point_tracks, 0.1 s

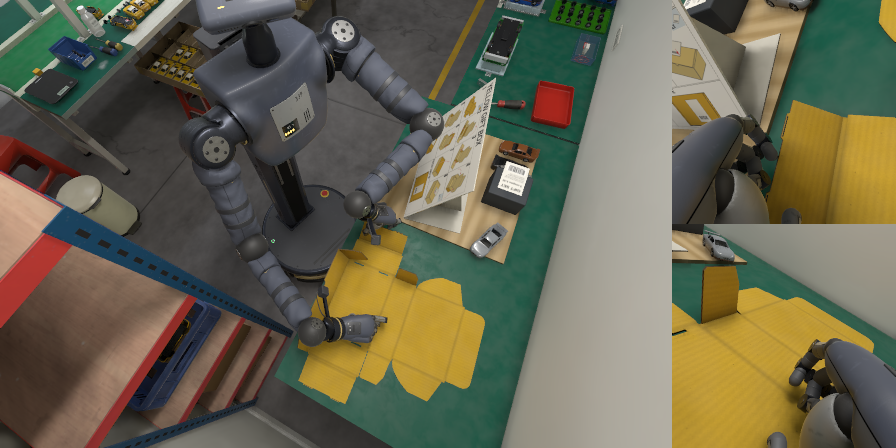R 101 285 970, 33 13 94, 94 -3 -33, 29, tips 15 16 107, 16 78 107, 6 43 75, -10 40 66, -22 39 59. L 141 24 1029, -10 45 89, -94 25 -23, 30, tips 16 -16 107, 16 -79 106, 6 -43 74, -10 -40 66, -22 -40 60. Base. Camera 1815, -6 -41 -91
0: (357.8, 322.8, 0.858)
1: (360.3, 315.7, 0.979)
2: (376.1, 316.8, 0.962)
3: (0.015, 0.016, 0.107)
4: (0.016, 0.078, 0.107)
5: (0.006, 0.043, 0.075)
6: (-0.010, 0.040, 0.066)
7: (-0.022, 0.039, 0.059)
10: (387.4, 212.4, 0.923)
11: (371.3, 232.3, 1.023)
12: (385.4, 228.3, 1.035)
13: (0.016, -0.016, 0.107)
14: (0.016, -0.079, 0.106)
15: (0.006, -0.043, 0.074)
16: (-0.010, -0.040, 0.066)
17: (-0.022, -0.040, 0.060)
base: (0.000, 0.000, 0.000)

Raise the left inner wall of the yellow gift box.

0: (357.3, 323.9, 0.869)
1: (359.8, 316.4, 0.990)
2: (376.1, 317.4, 0.973)
3: (0.013, 0.014, 0.107)
4: (0.015, 0.078, 0.107)
7: (-0.021, 0.039, 0.060)
10: (386.1, 218.9, 0.917)
11: (369.6, 238.3, 1.017)
12: (382.9, 234.7, 1.029)
13: (0.016, -0.015, 0.107)
14: (0.017, -0.072, 0.106)
15: (0.006, -0.043, 0.075)
16: (-0.010, -0.040, 0.067)
17: (-0.021, -0.040, 0.060)
